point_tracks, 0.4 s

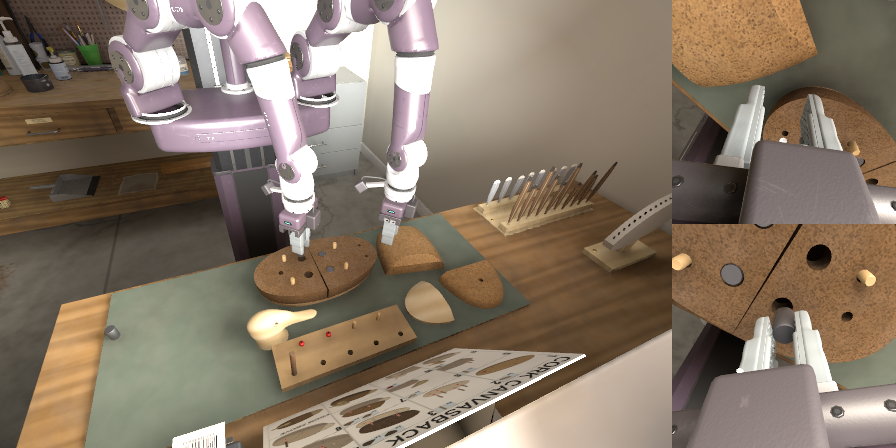R -86 51 748, -4 76 65, -40 59 -70, 19. L 136 26 777, -4 75 65, -41 59 -70, 33. Base. Camera 644, 4 -76 -65
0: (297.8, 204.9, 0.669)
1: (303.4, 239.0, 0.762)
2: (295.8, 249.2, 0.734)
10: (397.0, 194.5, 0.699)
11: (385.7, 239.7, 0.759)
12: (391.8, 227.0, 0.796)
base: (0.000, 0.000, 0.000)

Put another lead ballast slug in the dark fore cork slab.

0: (298.6, 210.6, 0.682)
1: (302.5, 246.1, 0.767)
2: (298.6, 251.3, 0.753)
10: (397.0, 194.5, 0.699)
11: (385.8, 239.7, 0.759)
12: (391.8, 226.9, 0.796)
